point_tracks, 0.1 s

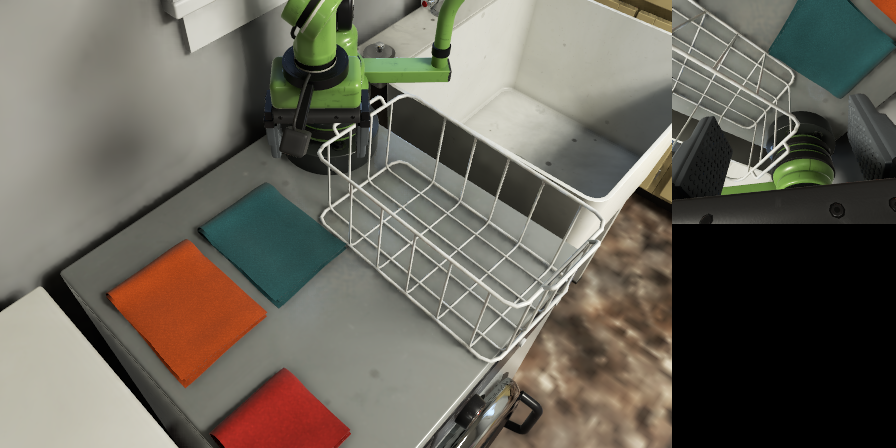R -21 -101 695, 1 60 80, -100 1 0, 89. Camera 752, 0 -62 -79
0: (314.1, 55.3, 0.600)
1: (363.2, 138.6, 0.695)
2: (272.1, 139.1, 0.696)

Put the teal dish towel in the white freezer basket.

0: (290.5, 94.4, 0.619)
1: (341.7, 166.9, 0.716)
2: (257.8, 162.3, 0.724)
